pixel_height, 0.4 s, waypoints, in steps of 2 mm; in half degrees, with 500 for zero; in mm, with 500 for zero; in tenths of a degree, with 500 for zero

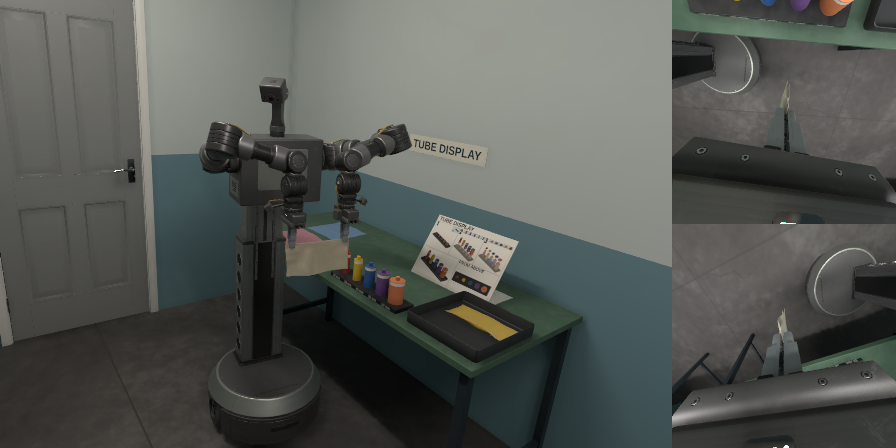R -116 554 1517, 0 100 0, -46 0 89, 3. L 69 555 1617, 0 100 0, 47 0 -88, 3. Base. Camera 1636, 2 30 95, 100 -7 0

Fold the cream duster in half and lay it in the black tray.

R290243541500500500501 L343237541500500500502 B507500500
